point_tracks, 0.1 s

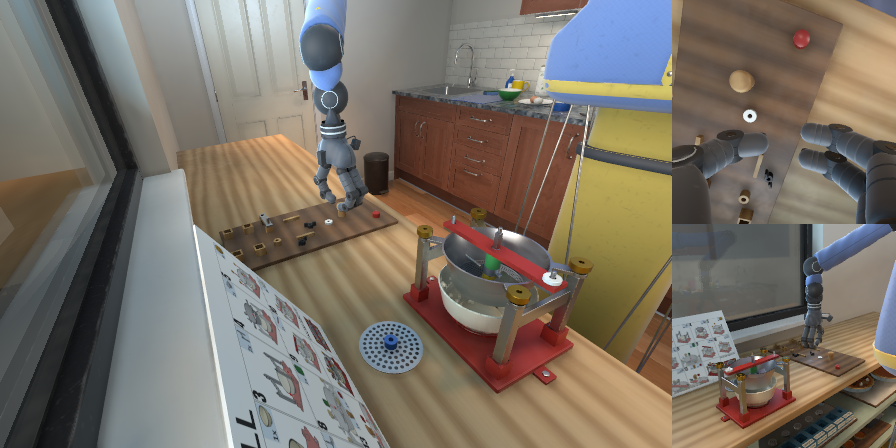R 8 -50 832, 7 87 49, 66 33 -68, 32, tips 0 -28 159, 15 27 160, -15 27 160. Base. Camera 455, -6 -87 -49
0: (334.7, 159.2, 0.773)
1: (331.6, 200.9, 0.849)
2: (344.9, 206.7, 0.814)
3: (0.000, -0.028, 0.159)
4: (0.015, 0.027, 0.160)
5: (-0.015, 0.027, 0.160)
base: (0.000, 0.000, 0.000)

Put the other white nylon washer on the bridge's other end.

0: (325.8, 166.0, 0.817)
1: (323.5, 205.0, 0.894)
2: (335.3, 210.9, 0.858)
